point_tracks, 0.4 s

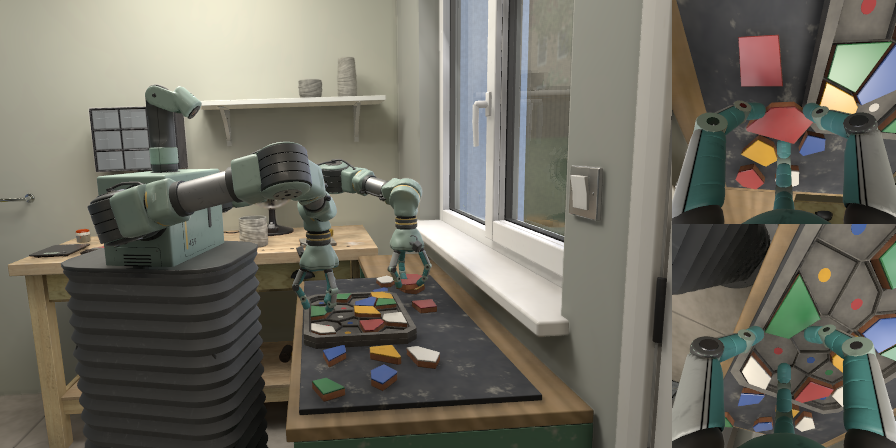R -37 195 1198, 3 99 16, 100 -4 6, 53, tips 0 -35 147, 30 17 146, -30 18 147. L 199 157 1349, 4 99 16, -77 13 -62, 49, tips 0 33 146, 29 -16 146, -28 -16 146. Base. Camera 456, -4 -99 -16
0: (318.1, 254.4, 1.179)
1: (305.0, 302.6, 1.195)
2: (334.7, 301.0, 1.200)
3: (0.000, -0.035, 0.147)
4: (0.030, 0.017, 0.146)
5: (-0.030, 0.018, 0.147)
10: (405.6, 237.2, 1.331)
11: (397.8, 282.1, 1.328)
12: (414.8, 277.0, 1.371)
13: (0.000, 0.033, 0.146)
14: (0.029, -0.016, 0.146)
15: (-0.028, -0.016, 0.146)
base: (0.000, 0.000, 0.000)

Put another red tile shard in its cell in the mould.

0: (321.6, 260.4, 1.117)
1: (308.9, 309.3, 1.147)
2: (338.6, 311.4, 1.126)
4: (0.029, 0.017, 0.146)
5: (-0.030, 0.017, 0.146)
10: (382.1, 239.5, 1.304)
11: (378.8, 285.3, 1.300)
12: (387.2, 280.1, 1.346)
13: (0.000, 0.023, 0.143)
14: (0.016, -0.009, 0.141)
15: (-0.014, -0.008, 0.141)
